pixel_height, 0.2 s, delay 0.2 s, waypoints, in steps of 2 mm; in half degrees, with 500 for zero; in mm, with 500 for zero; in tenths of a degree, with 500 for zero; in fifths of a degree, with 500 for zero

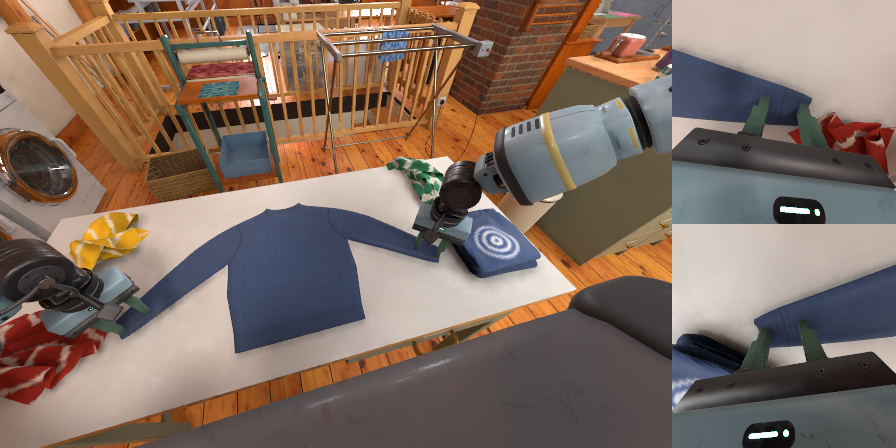R 235 499 339, 0 100 0, -90 0 44, 40. L -427 499 164, 0 100 1, -59 1 -80, 40. Base. Head -15 50. Camera 1314, 0 77 64, 100 0 0

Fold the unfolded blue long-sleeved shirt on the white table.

R427248406500500500499 L131318406500501499500 B500500500 E501499
